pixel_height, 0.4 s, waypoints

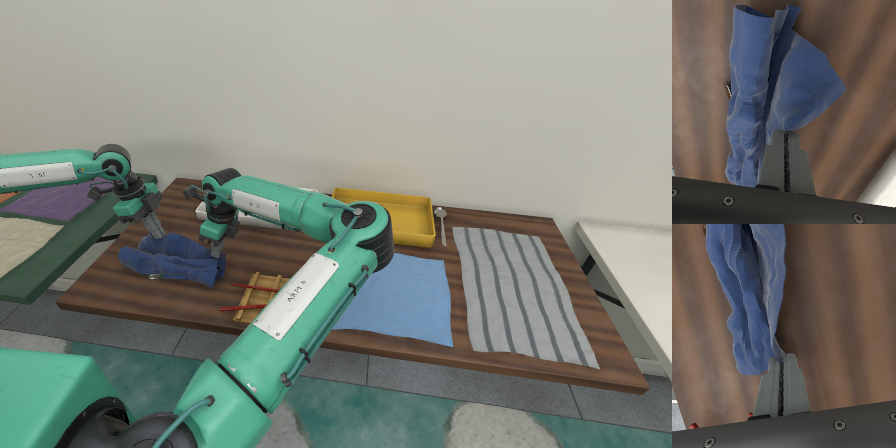R -288 630 668, -25 97 0, 21 5 98, 2. L -448 606 709, 24 97 -4, 16 0 99, 2. Base. Camera 698, 2 62 78, 100 -4 0

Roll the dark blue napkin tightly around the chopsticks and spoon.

R217237096505493498502 L155229098500499501502 B500500500
